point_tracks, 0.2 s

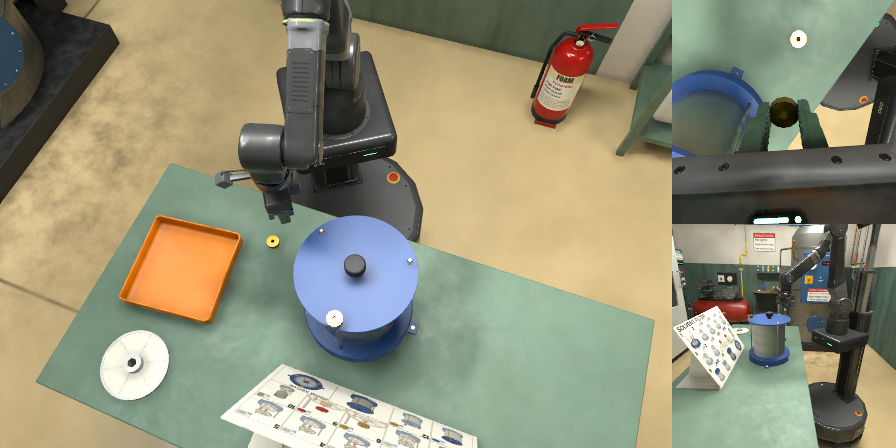R -106 -27 1106, 7 45 89, -20 -87 45, 27. Base. Camera 1170, -6 -45 -89
0: (272.4, 178.9, 0.999)
1: (284.3, 219.7, 1.096)
2: (280.6, 199.8, 1.117)
base: (0.000, 0.000, 0.000)

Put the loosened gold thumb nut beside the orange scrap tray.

0: (261.1, 177.1, 1.040)
1: (268.7, 214.4, 1.139)
2: (273.8, 199.7, 1.154)
